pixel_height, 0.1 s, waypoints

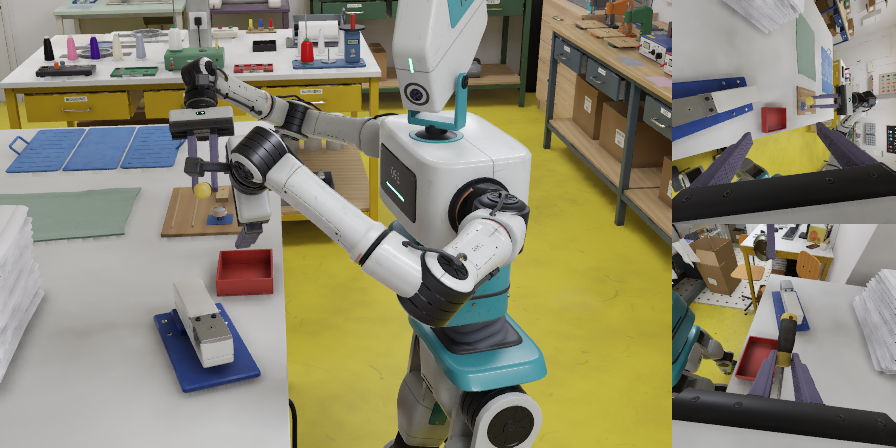R -271 608 1626, 9 71 -70, -99 3 -10, 26. L -170 533 1328, -23 60 77, -17 -80 57, 118. Base. Camera 791, -1 39 92, 100 1 0

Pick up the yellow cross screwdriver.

R207186193493497499484 L236199268500500500470
